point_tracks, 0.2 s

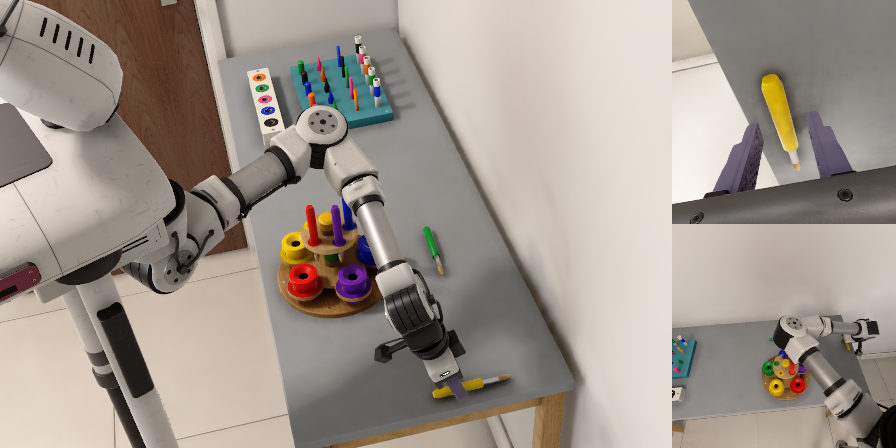R 210 277 1615, 42 62 66, -23 -63 74, 40. Base. Camera 1334, -10 -74 -67
0: (430.6, 343.6, 1.536)
1: (460.0, 393.4, 1.593)
2: (448.9, 367.3, 1.638)
base: (0.000, 0.000, 0.000)

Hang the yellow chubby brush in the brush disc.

0: (433.5, 347.2, 1.545)
1: (462.7, 396.6, 1.602)
2: (451.7, 370.6, 1.647)
